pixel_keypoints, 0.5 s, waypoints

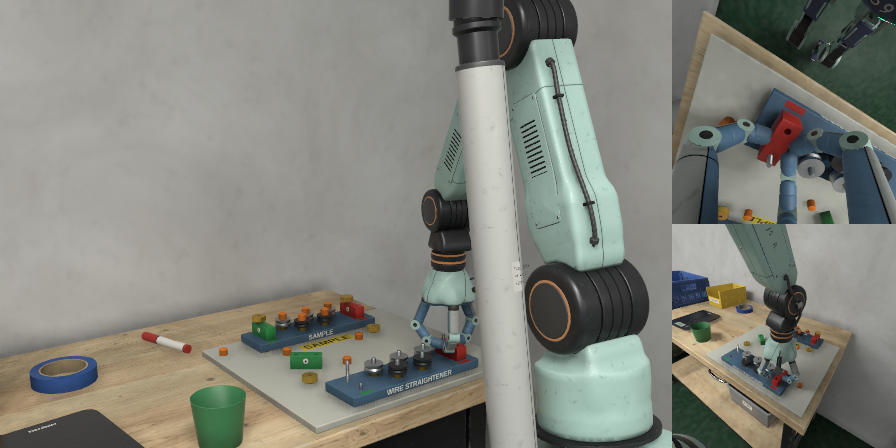R 196 222 1294, 2 98 18, -82 12 -57, 17, tips 0 -23 133, 8 11 128, -8 11 128. Base. Camera 509, -2 -98 -19

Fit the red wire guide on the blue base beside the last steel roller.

R610588500621681505598692495t500488501i517507503m484506503 B500500500
